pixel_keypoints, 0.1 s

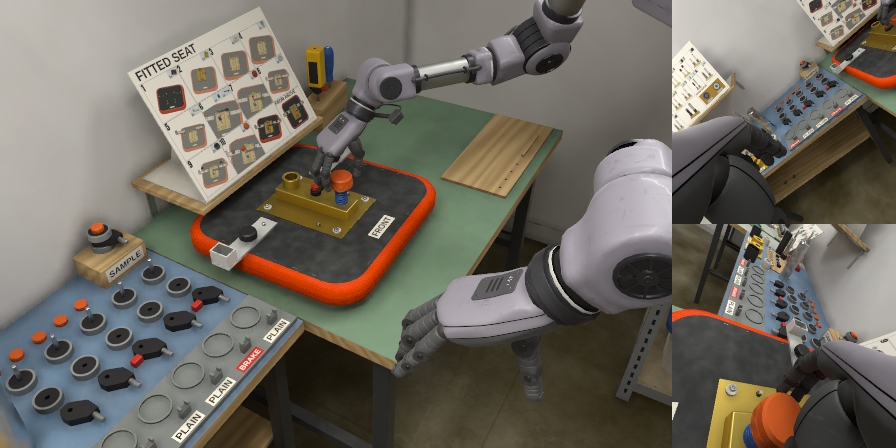R 11 -97 1332, 4 78 63, -85 36 -39, 60, tips 15 9 124, 24 84 126, 5 84 126, -11 40 66, -27 38 59. L 133 138 607, -1 83 56, 87 28 -40, 96, tips 15 12 123, 26 -105 124, 5 -106 125, -16 -106 122, -40 -102 103. Base. Camera 893, -3 -79 -62

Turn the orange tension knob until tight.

R501357499513417506494444490t500500500i500500500m500500500r500500499l500500500 L654565500t500500500i500500500m500500500l500500500 B500500500
